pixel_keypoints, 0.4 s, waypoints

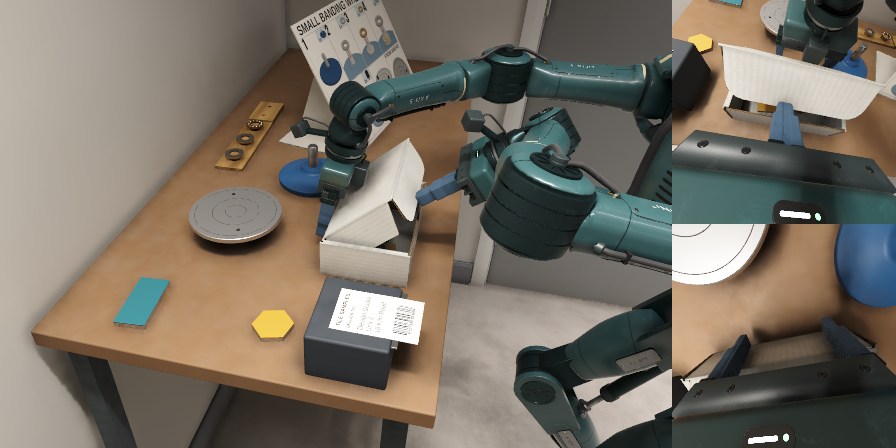R -10 -23 1001, -18 76 62, 23 -58 78, 100. L 141 -44 897, -77 39 51, 23 -57 79, 0. Base. Camera 609, 1 -81 -59

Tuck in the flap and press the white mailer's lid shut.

R508397500486513498502453502 L648406502581453502580463502
